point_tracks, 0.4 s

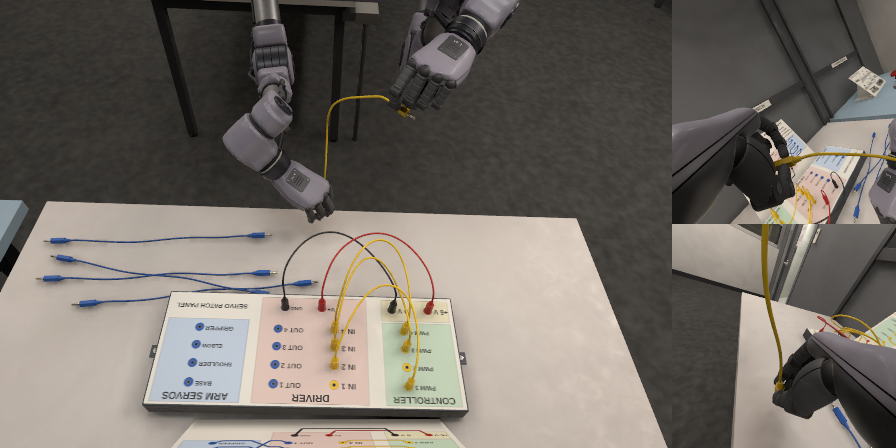R -32 -40 989, 19 47 86, 85 37 -39, 5, tips 14 36 124, 21 56 126, 5 55 125, -11 49 122, -29 50 109. L 100 -175 722, -44 76 48, 45 -28 85, 0, tips 15 -34 108, 22 -55 109, 5 -45 62, -12 -43 55, -28 -40 51. Base. Camera 839, 4 -61 -79
0: (306.5, 173.5, 0.886)
1: (315.2, 202.6, 0.994)
2: (325.0, 206.7, 0.985)
3: (0.014, 0.036, 0.124)
4: (0.021, 0.056, 0.126)
5: (0.005, 0.055, 0.125)
6: (-0.011, 0.049, 0.122)
7: (-0.029, 0.050, 0.109)
10: (440.0, 39.6, 0.664)
11: (400.4, 111.7, 0.731)
12: (396.2, 112.7, 0.713)
13: (0.015, -0.034, 0.108)
14: (0.022, -0.055, 0.109)
15: (0.005, -0.045, 0.062)
16: (-0.012, -0.043, 0.055)
17: (-0.028, -0.040, 0.051)
base: (0.000, 0.000, 0.000)

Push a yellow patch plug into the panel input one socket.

0: (273.8, 134.7, 0.828)
1: (291.3, 180.5, 0.920)
2: (299.1, 182.4, 0.910)
3: (0.019, 0.061, 0.114)
4: (0.020, 0.039, 0.119)
5: (0.005, 0.048, 0.121)
10: (457.5, 82.1, 0.708)
11: (409.3, 135.2, 0.787)
12: (406.5, 139.0, 0.771)
13: (0.018, -0.047, 0.103)
14: (0.021, -0.040, 0.098)
17: (-0.027, -0.040, 0.051)
